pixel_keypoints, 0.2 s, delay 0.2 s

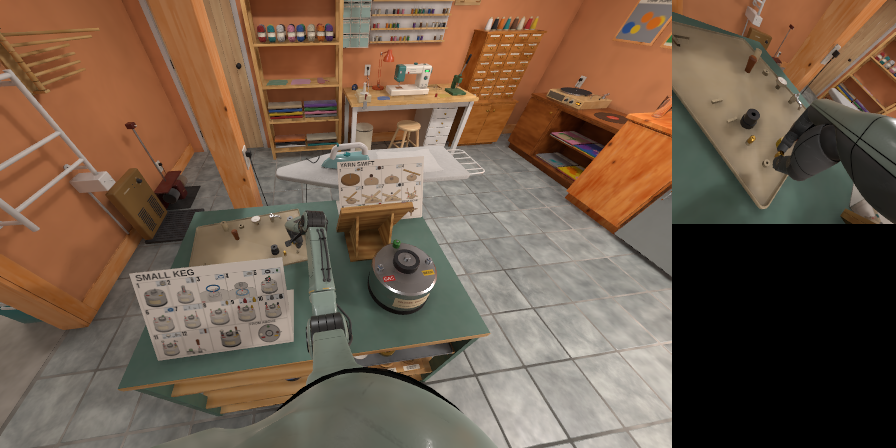R -166 80 979, -3 67 74, -59 -61 53, 0, tips 19 43 149, 22 69 150, 8 53 78, -13 51 69. Base. Head 21 45. Camera 817, 0 -71 -71

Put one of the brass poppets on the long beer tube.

R460476411465513415462505424t501507498i501494498m500500501r500500500 B500500500
